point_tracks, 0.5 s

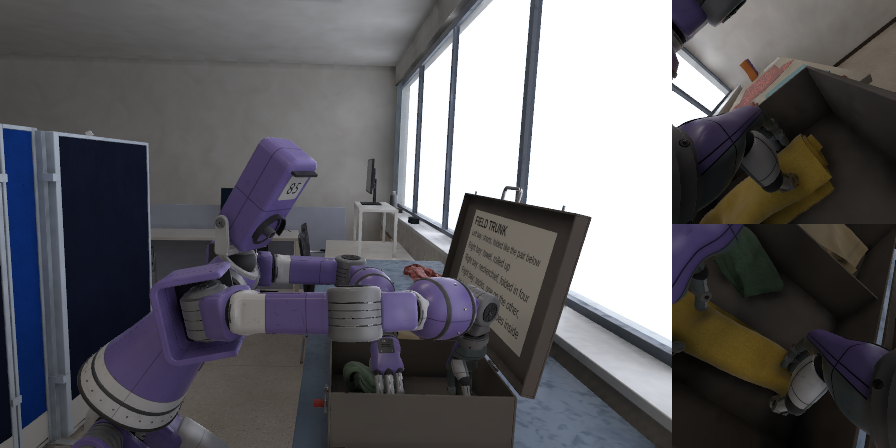R 265 383 932, -1 94 -33, -3 33 94, 47, tips 15 18 124, 21 80 125, 4 80 125, -12 77 122. L 98 380 927, 3 100 -6, -2 7 100, 46, tips 15 -16 124, 21 -77 125, 4 -77 125, -13 -78 122. Base. Camera 543, 3 -99 -12
0: (456.2, 346.0, 0.972)
1: (465.9, 406.1, 0.900)
2: (456.4, 404.4, 0.963)
3: (0.015, 0.018, 0.124)
4: (0.021, 0.080, 0.125)
5: (0.004, 0.080, 0.125)
6: (-0.012, 0.077, 0.122)
10: (379.6, 346.8, 0.934)
11: (379.8, 399.8, 0.960)
12: (383.8, 410.8, 0.894)
13: (0.015, -0.016, 0.124)
14: (0.021, -0.077, 0.125)
15: (0.004, -0.077, 0.125)
16: (-0.013, -0.078, 0.122)
base: (0.000, 0.000, 0.000)

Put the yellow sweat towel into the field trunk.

0: (455.7, 338.7, 0.973)
1: (466.1, 398.6, 0.896)
2: (454.7, 396.4, 0.973)
3: (0.015, 0.013, 0.124)
4: (0.021, 0.089, 0.124)
5: (0.005, 0.088, 0.125)
6: (-0.012, 0.082, 0.122)
10: (379.9, 338.1, 0.936)
11: (379.7, 390.2, 0.967)
12: (384.2, 402.2, 0.893)
13: (0.015, -0.012, 0.124)
14: (0.021, -0.081, 0.125)
15: (0.004, -0.082, 0.125)
16: (-0.013, -0.082, 0.122)
